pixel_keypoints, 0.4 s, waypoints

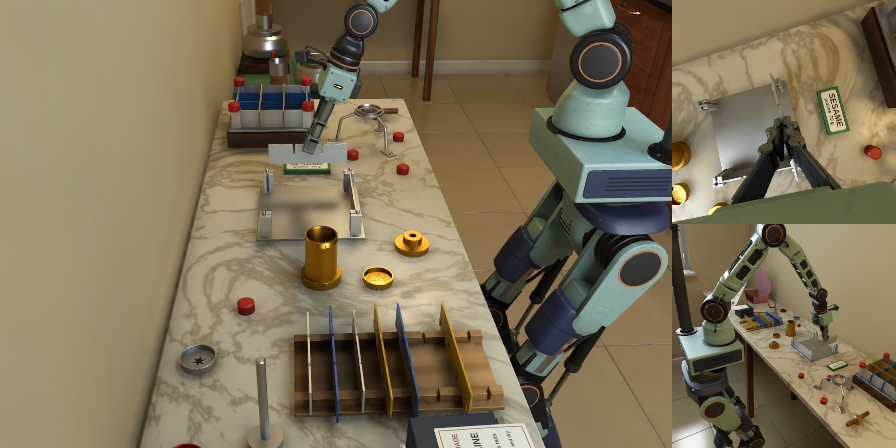R -54 -171 1382, -37 81 46, -6 -52 85, 2. Base. Camera 704, 1 -85 -53

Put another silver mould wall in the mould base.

R494307502474385504474381500 B501501500
